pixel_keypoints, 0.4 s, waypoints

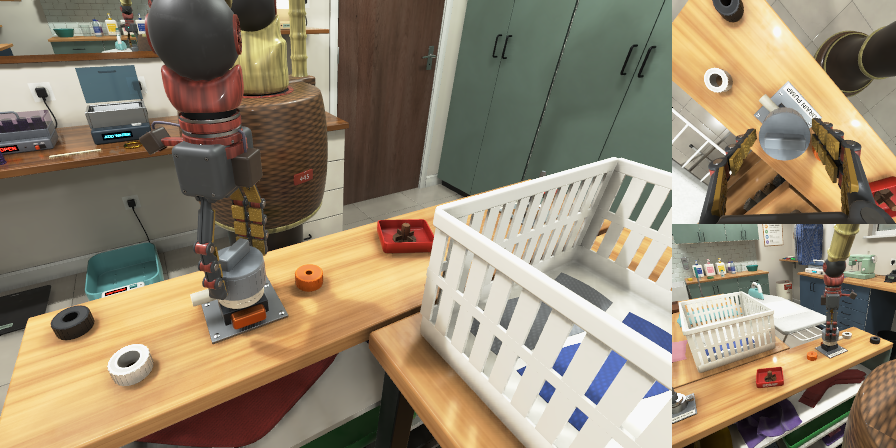R -137 54 485, -1 85 52, 23 -51 83, 88. Camera 391, 1 -85 -52

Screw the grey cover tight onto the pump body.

R386438502387580538410536470
